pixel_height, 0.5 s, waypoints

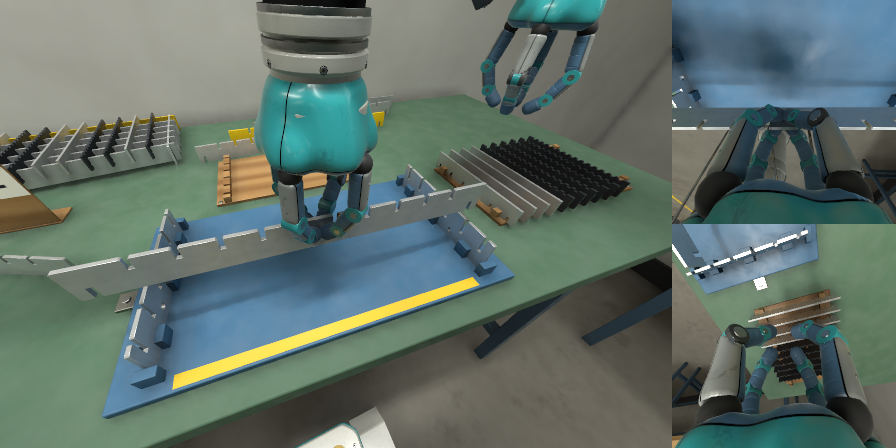R 234 103 341, 1 100 0, 67 -1 74, 26, tips 0 -20 123, 20 0 123, 0 20 123, -20 0 123. L -17 160 164, -4 100 -1, 44 3 90, 3, tips 0 8 122, 8 0 123, 0 -8 123, -8 0 122. Base. Head -22 44. Camera 268, 0 69 72, 100 0 0

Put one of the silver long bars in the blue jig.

R512099165500500500501t500500499i500500500m500500500r500500500 L325224106500500500497t500483488i475500480m500525481r525500481 B500500500
